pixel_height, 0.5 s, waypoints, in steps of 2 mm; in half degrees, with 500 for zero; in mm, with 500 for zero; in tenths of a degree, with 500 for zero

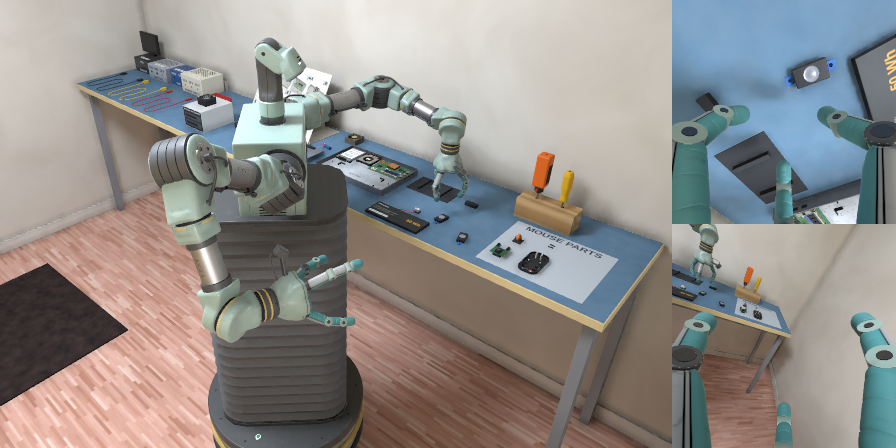R 5 689 873, 86 8 50, 50 4 -87, 142, tips 0 -82 147, 71 41 147, -71 41 147. L 354 900 1615, 0 100 0, -67 0 -74, 79, tips 0 47 146, 41 -24 146, -42 -24 146. Base. Camera 1788, 0 53 85, 100 1 0

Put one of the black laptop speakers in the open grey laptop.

R341282550 L444192445500430500478t500489500i489506499m511507499
